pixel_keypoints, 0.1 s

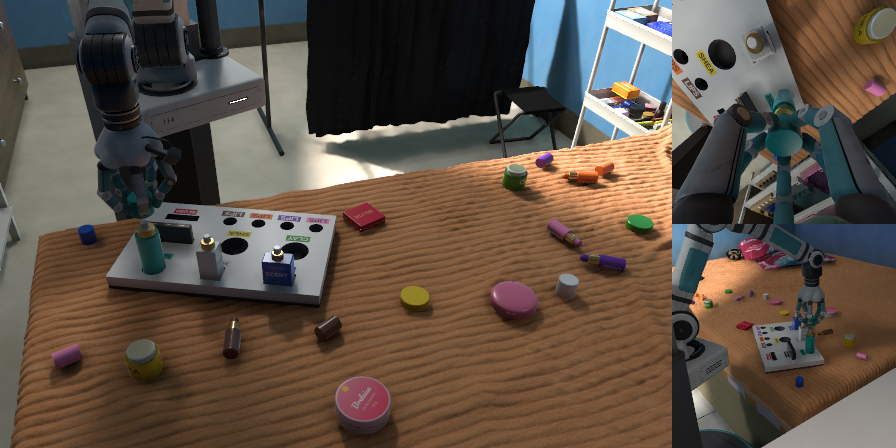R -337 -39 1016, -1 81 59, -99 6 -9, 33, tips 0 -24 145, 24 -8 145, 15 21 146, -14 20 145, -24 -8 146. Base. Camera 1398, 1 -81 -59

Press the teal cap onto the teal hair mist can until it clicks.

R290380506316471505293472507t500517491i475510485m485476484r513481487l527509483 B500500500
